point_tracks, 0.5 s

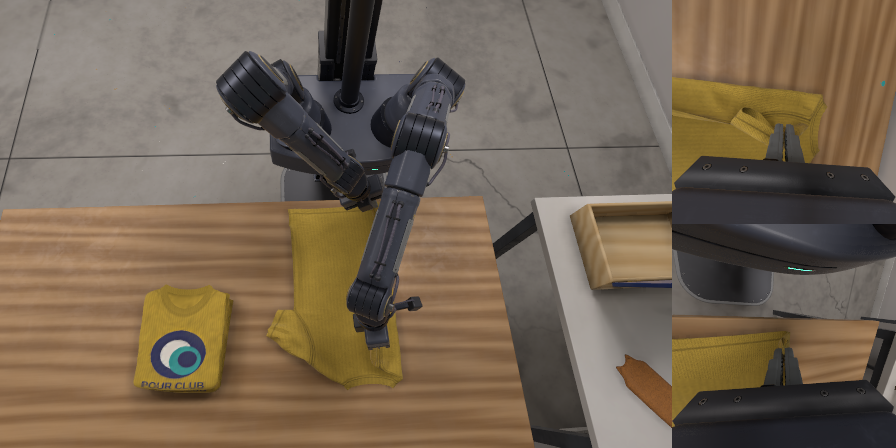R 99 -54 1140, 35 26 90, 91 -33 -26, 3. L 99 256 973, 16 51 84, 8 84 -53, 3. Base. Camera 1892, 6 -37 -93
0: (357.7, 188.5, 1.032)
1: (367.2, 204.6, 1.143)
2: (375.1, 201.6, 1.137)
10: (373.0, 315.8, 0.872)
11: (378.2, 337.3, 0.967)
12: (376.8, 327.5, 0.979)
base: (0.000, 0.000, 0.000)

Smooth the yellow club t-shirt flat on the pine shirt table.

0: (345.1, 193.5, 1.050)
1: (360.4, 207.4, 1.158)
2: (367.0, 204.7, 1.150)
10: (346.4, 318.3, 0.908)
11: (358.7, 339.5, 0.999)
12: (357.8, 331.1, 1.011)
base: (0.000, 0.000, -0.001)
